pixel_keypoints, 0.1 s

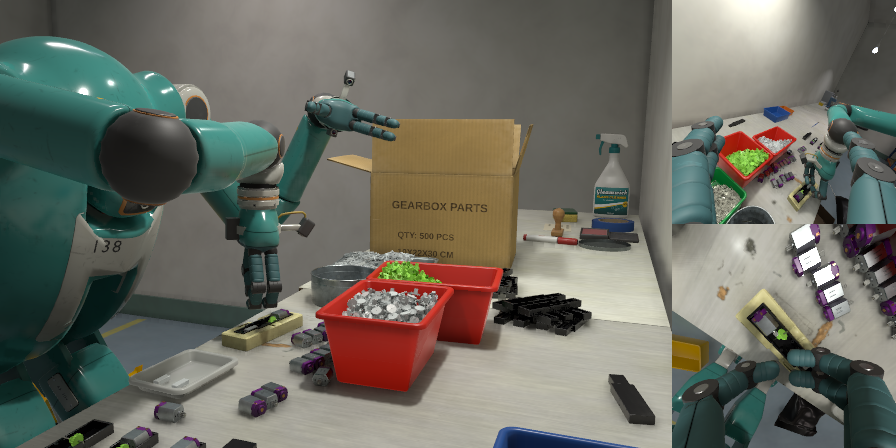R -115 121 974, -3 99 16, 35 16 -93, 8, tips 0 -13 129, 12 11 130, -12 12 130. L 27 -180 1139, 21 22 -95, -94 -23 -26, 126, tips 0 75 145, 12 -74 147, -12 -74 147. Camera 316, 0 -99 -16

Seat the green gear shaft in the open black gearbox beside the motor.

R430507506429623503433630507t500501499i500499499m500498500
